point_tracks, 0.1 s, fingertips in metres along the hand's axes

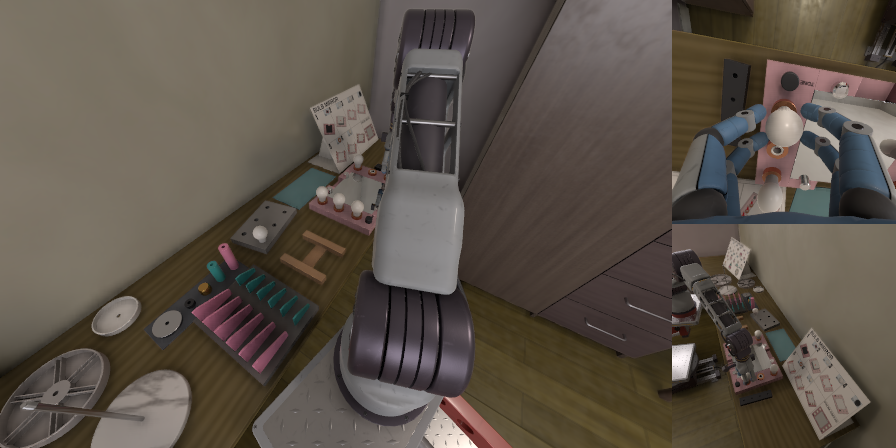R 219 -227 902, 0 70 71, -37 66 -65, 38, tips 18 -27 146, 18 27 146, -18 27 147, -18 -27 146. Base. Camera 571, 0 -70 -72
0: (395.1, 137.7, 0.816)
1: (390.8, 163.1, 0.921)
2: (387.8, 170.3, 0.883)
3 thumb: (0.018, -0.027, 0.146)
4 index: (0.018, 0.027, 0.146)
5 middle: (-0.018, 0.027, 0.147)
6 ring: (-0.018, -0.027, 0.146)
base: (0.000, 0.000, 0.000)

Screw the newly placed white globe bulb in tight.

0: (395.1, 137.7, 0.816)
1: (390.7, 163.1, 0.921)
2: (387.9, 170.3, 0.883)
4 index: (0.018, 0.026, 0.146)
5 middle: (-0.018, 0.027, 0.146)
